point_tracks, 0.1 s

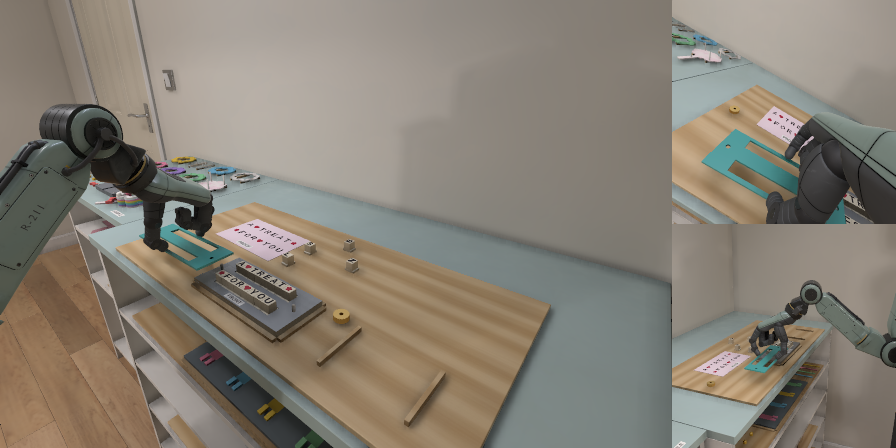R -291 28 669, -12 85 51, 63 -33 70, 37, tips 20 18 140, 20 93 141, 8 54 76, -14 52 68. Base. Camera 1220, -1 -92 -40
0: (174.5, 180.2, 0.607)
1: (167.5, 243.5, 0.649)
2: (195.5, 232.7, 0.688)
3: (0.020, 0.018, 0.140)
4: (0.020, 0.093, 0.141)
5: (0.008, 0.054, 0.076)
6: (-0.014, 0.052, 0.068)
base: (0.000, 0.000, 0.000)

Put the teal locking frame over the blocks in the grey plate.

0: (195.1, 184.9, 0.581)
1: (190.0, 248.7, 0.628)
2: (210.7, 240.3, 0.657)
3: (0.021, 0.031, 0.138)
4: (0.022, 0.082, 0.138)
5: (0.008, 0.054, 0.077)
